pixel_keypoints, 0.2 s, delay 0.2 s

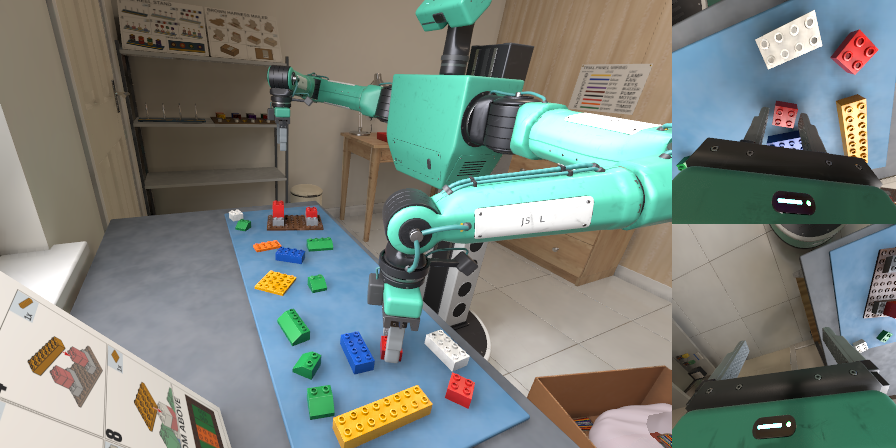R -189 -279 1119, -7 91 42, 24 42 -87, 110. L 87 185 510, -5 91 41, -9 40 -91, 44. Base. Camera 401, 6 -91 -40

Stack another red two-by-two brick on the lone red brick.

R445324500 L564581505554690527553664482 B500500500
